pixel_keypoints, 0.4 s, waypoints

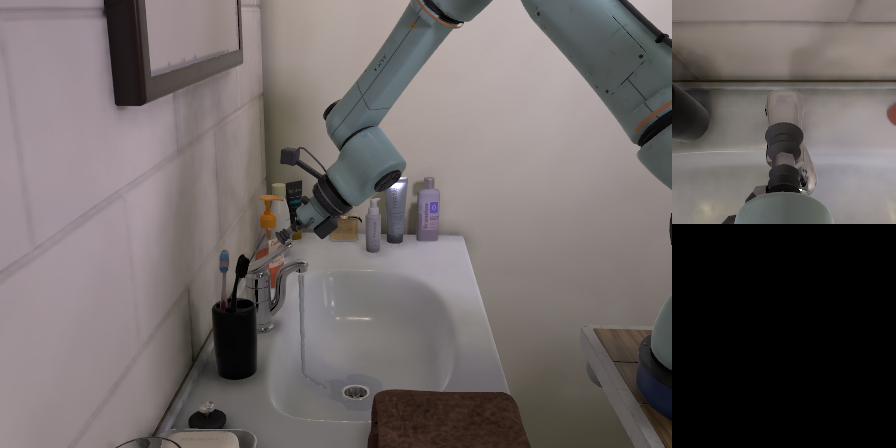R -91 26 1118, -75 61 26, -8 -47 88, 40. Camera 1367, 0 -95 -30

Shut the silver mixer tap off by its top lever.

R507476506452559506451531505
